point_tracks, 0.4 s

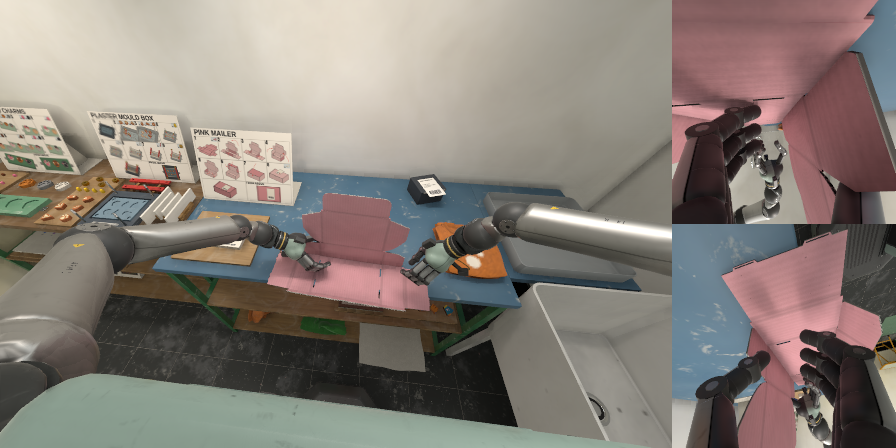R 238 139 713, -47 49 73, -36 65 -67, 34, tips 0 -25 144, 23 26 146, 0 26 146, -23 26 146. L -40 111 797, 85 35 39, 12 -85 51, 52, tips 0 36 145, 23 -34 147, 0 -34 146, -23 -34 147. Base. Head 6 49. Camera 1536, 0 -66 -76
0: (441.9, 251.9, 0.625)
1: (411.8, 260.7, 0.731)
2: (409.5, 274.0, 0.695)
3: (0.000, -0.025, 0.144)
4: (0.023, 0.026, 0.146)
5: (0.000, 0.026, 0.146)
6: (-0.023, 0.026, 0.146)
10: (292.1, 243.7, 0.750)
11: (325.0, 245.3, 0.815)
12: (322.1, 264.2, 0.778)
13: (0.000, 0.036, 0.145)
14: (0.023, -0.034, 0.147)
15: (0.000, -0.034, 0.146)
16: (-0.023, -0.034, 0.147)
base: (0.000, 0.000, 0.000)
head: (0.104, 0.854)

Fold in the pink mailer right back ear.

0: (443.0, 247.3, 0.678)
1: (410.5, 254.3, 0.777)
2: (411.5, 268.7, 0.741)
3: (0.000, -0.028, 0.145)
6: (-0.023, 0.027, 0.147)
10: (292.3, 245.6, 0.754)
11: (324.8, 248.9, 0.816)
12: (322.5, 263.9, 0.787)
13: (0.000, 0.031, 0.144)
15: (0.000, -0.035, 0.147)
16: (-0.023, -0.035, 0.147)
head: (0.107, 0.854)
